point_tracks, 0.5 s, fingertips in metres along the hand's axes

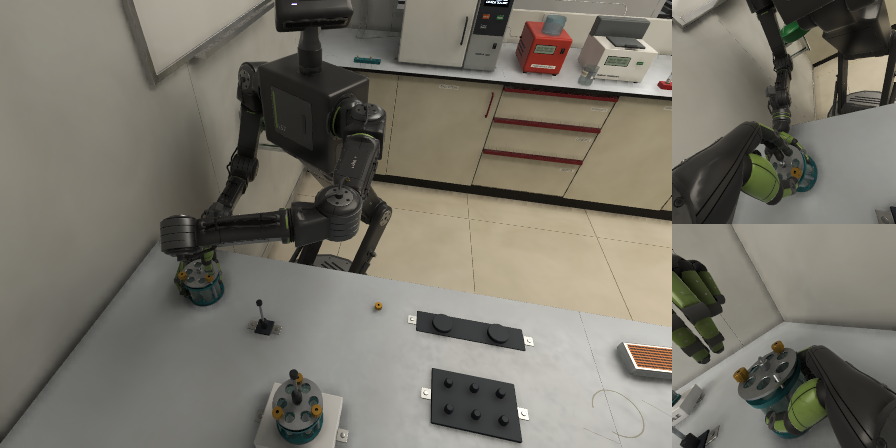R -346 158 973, 43 83 -35, -85 25 -46, 72, tips 15 10 125, 21 103 125, 4 91 126, -13 93 122, -27 93 108. L -299 92 878, -2 73 68, 28 66 -70, 31, tips 15 -24 125, 24 -69 125, 7 -70 125, -10 -40 66, -21 -39 59. Base. Camera 824, 1 -73 -69
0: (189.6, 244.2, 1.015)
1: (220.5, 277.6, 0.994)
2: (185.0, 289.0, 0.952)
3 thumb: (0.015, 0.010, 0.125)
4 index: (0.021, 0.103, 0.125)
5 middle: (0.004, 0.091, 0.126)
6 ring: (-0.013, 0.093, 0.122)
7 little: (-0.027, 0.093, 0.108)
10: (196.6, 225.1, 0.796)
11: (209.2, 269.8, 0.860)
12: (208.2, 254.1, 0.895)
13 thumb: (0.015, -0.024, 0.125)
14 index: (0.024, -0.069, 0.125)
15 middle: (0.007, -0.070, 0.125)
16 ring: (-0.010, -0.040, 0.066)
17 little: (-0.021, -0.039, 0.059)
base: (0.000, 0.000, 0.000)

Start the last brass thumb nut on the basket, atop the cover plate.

0: (189.8, 244.3, 1.014)
1: (217.9, 278.7, 0.991)
2: (188.2, 288.1, 0.955)
3 thumb: (0.015, 0.035, 0.122)
4 index: (0.022, 0.092, 0.128)
5 middle: (0.003, 0.081, 0.124)
6 ring: (-0.013, 0.090, 0.122)
10: (265.1, 238.1, 0.811)
11: (277.1, 278.8, 0.881)
12: (264.2, 266.9, 0.906)
16 ring: (-0.010, -0.041, 0.065)
